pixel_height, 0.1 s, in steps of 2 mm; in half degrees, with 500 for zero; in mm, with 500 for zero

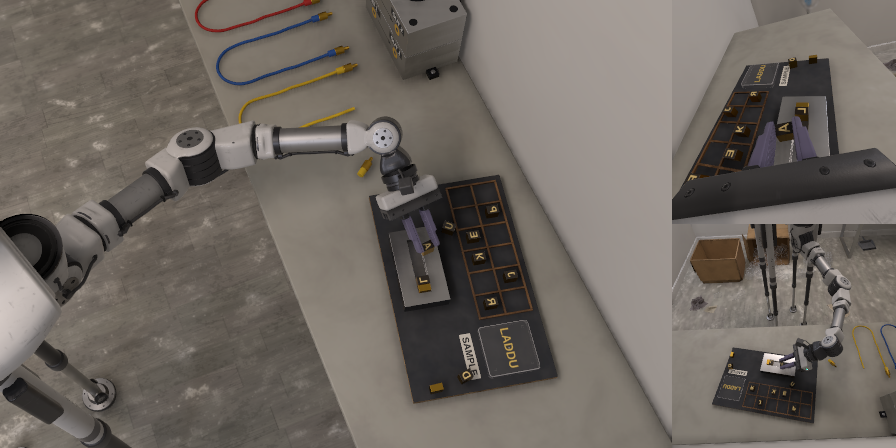R 159 1499 642, 37 54 -75, -90 0 -44, 23. Camera 2444, -1 91 41, 100 1 0

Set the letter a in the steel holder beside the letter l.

R422253470500519500488
